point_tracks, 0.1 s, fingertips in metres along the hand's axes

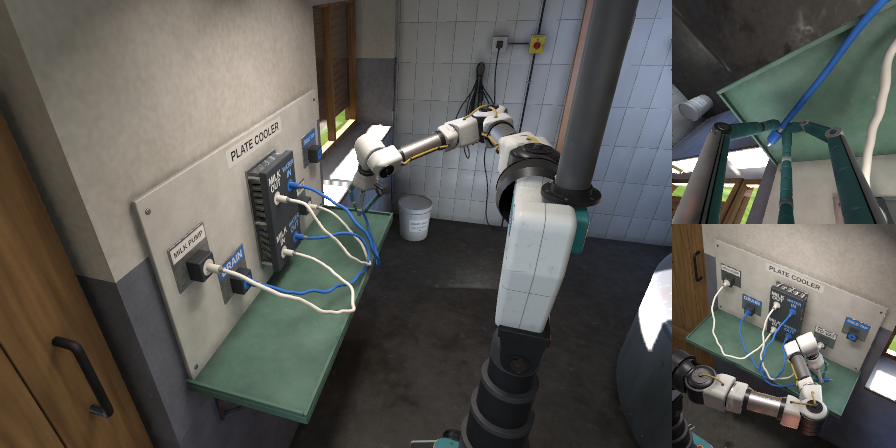R 88 -44 1446, -5 61 79, -95 21 -22, 4, tips 0 -13 198, 3 5 199, -2 6 195. Base. Camera 782, -4 -86 -50
0: (363.3, 187.3, 1.351)
1: (363.0, 209.8, 1.448)
2: (356.6, 211.2, 1.443)
3 thumb: (0.000, -0.013, 0.198)
4 index: (0.003, 0.005, 0.199)
5 middle: (-0.002, 0.006, 0.195)
base: (0.000, 0.000, 0.000)

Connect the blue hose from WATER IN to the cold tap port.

0: (365.5, 170.5, 1.339)
1: (368.6, 192.6, 1.447)
2: (349.8, 200.2, 1.409)
3 thumb: (0.000, 0.027, 0.178)
4 index: (-0.044, -0.026, 0.163)
5 middle: (0.037, -0.021, 0.168)
